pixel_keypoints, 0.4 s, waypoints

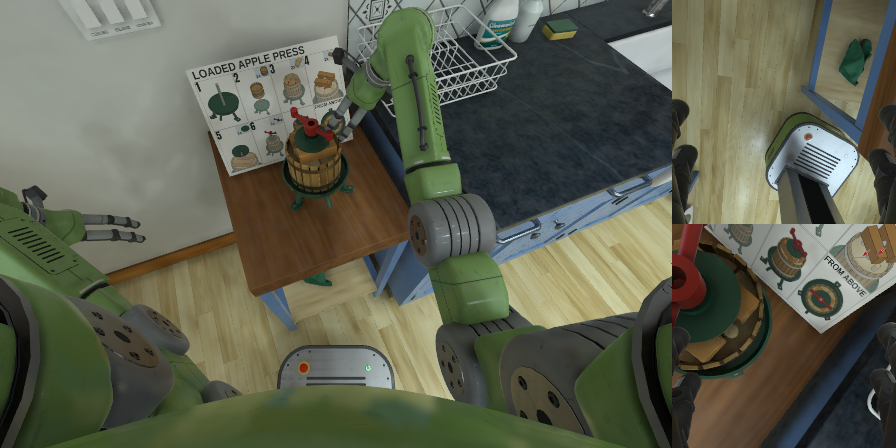R 31 -276 706, -32 6 95, 44 -88 20, 126, tips 19 -73 146, 18 74 147, -18 74 146, -18 -73 147. L -484 51 614, 4 33 94, 87 -48 13, 126, tips 18 74 147, 18 -74 147, -18 -74 147, -18 74 147. Base. Head 0 62. Camera 1558, 0 -47 -88

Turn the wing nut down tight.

R496300485468376486495301489t498499500i500500500m500500500r500500500 L211508499300510499232561499 B500500500
